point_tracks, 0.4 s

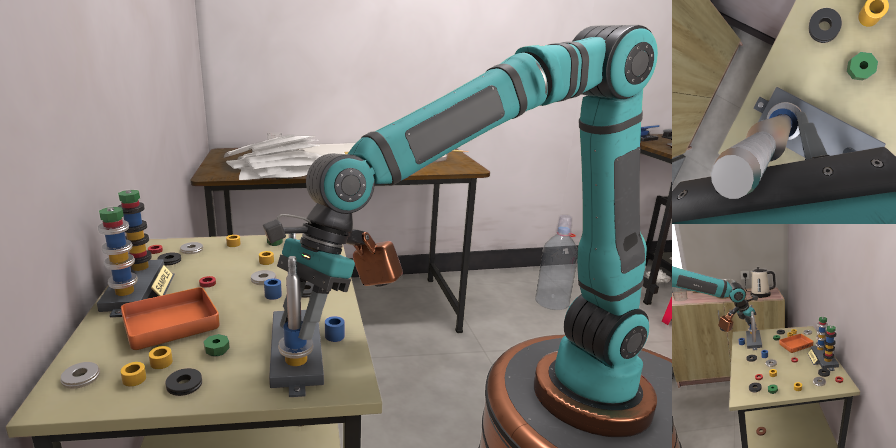R -58 152 762, -28 96 5, -71 -25 66, 33. Camera 489, -1 -94 -35
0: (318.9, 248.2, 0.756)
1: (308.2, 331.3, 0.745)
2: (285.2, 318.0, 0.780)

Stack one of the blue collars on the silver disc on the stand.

0: (319.0, 248.7, 0.756)
1: (311.3, 333.5, 0.741)
2: (282.6, 316.9, 0.785)
